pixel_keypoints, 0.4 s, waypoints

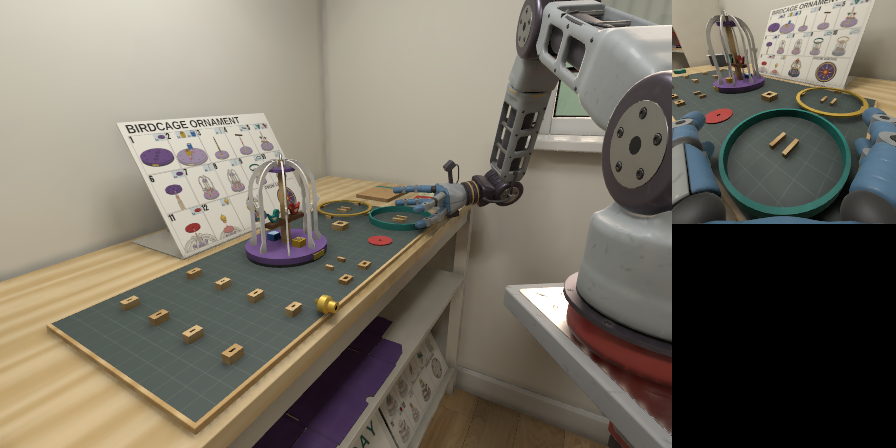R 169 -43 913, -98 20 -4, -11 -32 94, 126, tips 19 -90 136, 18 90 136, -18 90 136, -18 -90 136. Base. Camera 1105, -2 -95 -33

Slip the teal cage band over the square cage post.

R613462503576490503559465503i500499500m500500500r500500500 B500500500
